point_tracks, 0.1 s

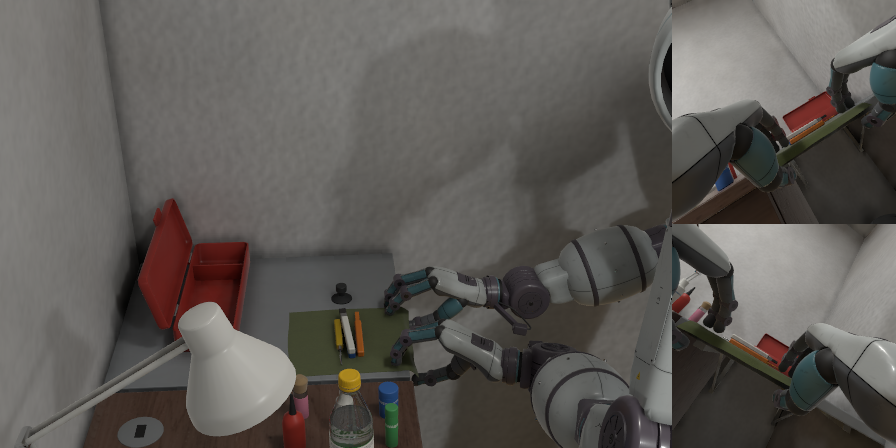R 127 178 1884, -82 53 21, -56 -71 -42, 33, tips 21 31 153, 30 85 155, 6 85 154. L 135 254 1738, -77 46 44, 60 76 25, 38, tips 21 -29 153, 30 -87 154, 6 -88 154. Base. Camera 1043, -4 -88 -47
0: (452.3, 282.9, 1.859)
1: (407.3, 323.8, 1.895)
2: (392.6, 305.3, 1.873)
3: (0.021, 0.031, 0.153)
4: (0.030, 0.085, 0.155)
5: (0.006, 0.085, 0.154)
10: (465.8, 337.4, 1.685)
11: (419.5, 376.3, 1.745)
12: (400.8, 352.7, 1.731)
13: (0.021, -0.029, 0.153)
14: (0.030, -0.087, 0.154)
15: (0.006, -0.088, 0.154)
base: (0.000, 0.000, 0.000)

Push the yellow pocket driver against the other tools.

0: (452.6, 283.0, 1.859)
1: (407.6, 323.9, 1.895)
2: (392.9, 305.4, 1.873)
3: (0.022, 0.031, 0.153)
10: (463.7, 323.3, 1.668)
11: (434.1, 374.8, 1.732)
12: (402.0, 347.5, 1.723)
13: (0.021, -0.018, 0.153)
14: (0.030, -0.098, 0.154)
15: (0.006, -0.098, 0.154)
